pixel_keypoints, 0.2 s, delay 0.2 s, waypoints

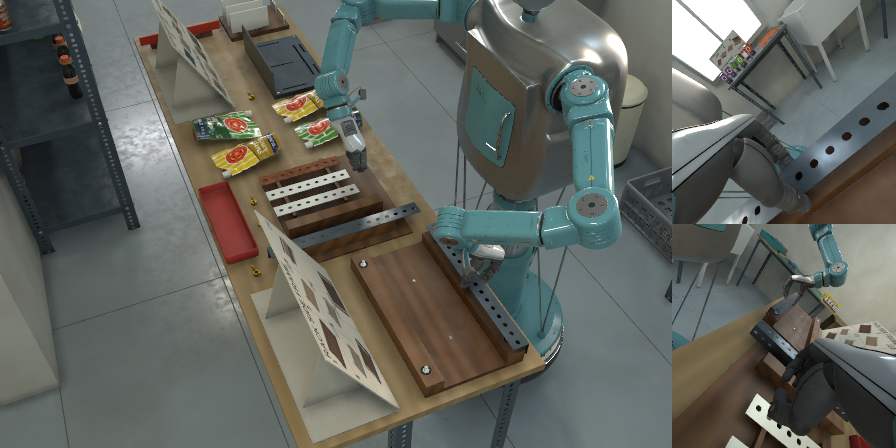R 51 -148 1902, 4 73 68, 37 62 -69, 5, tips 18 33 107, 18 62 108, 6 44 74. L 334 125 1664, -3 71 71, -91 27 -31, 33, tips 12 -2 125, 19 -51 124, 7 -51 124. Base. Camera 2178, -3 -71 -70

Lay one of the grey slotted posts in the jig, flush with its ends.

R517359500516410501521420498t500500500i500500500m500500499 L652531504636588505651581503t501479500i501510495m498510494 B500500500
